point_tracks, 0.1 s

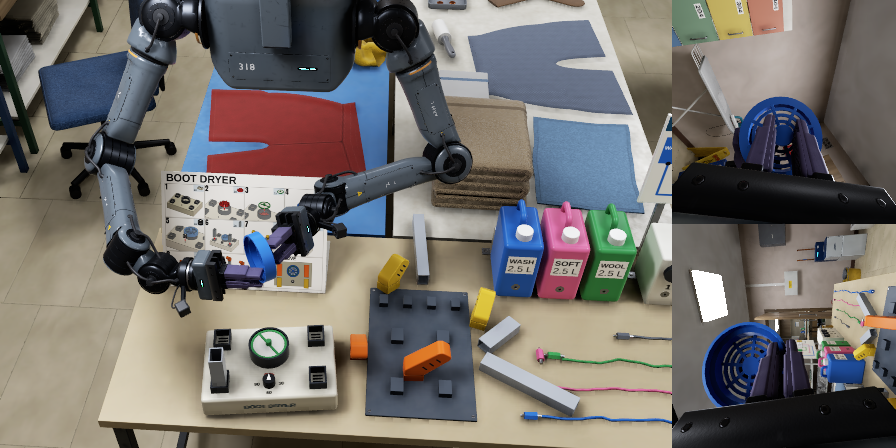R -157 107 1566, 98 3 -18, 8 81 58, 8. L -123 56 1556, -39 42 -82, -20 -91 -37, 22. Base. Camera 2383, 0 -72 -69
0: (198.8, 273.9, 1.588)
1: (255.1, 271.0, 1.558)
2: (257.1, 282.0, 1.574)
10: (299.0, 225.7, 1.654)
11: (270.4, 241.5, 1.548)
12: (275.3, 260.7, 1.564)
base: (0.000, 0.000, 0.000)

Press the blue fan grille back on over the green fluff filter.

0: (198.8, 273.9, 1.588)
1: (254.2, 266.4, 1.551)
2: (257.8, 286.6, 1.581)
10: (299.1, 225.7, 1.654)
11: (271.7, 246.6, 1.552)
12: (274.0, 255.6, 1.559)
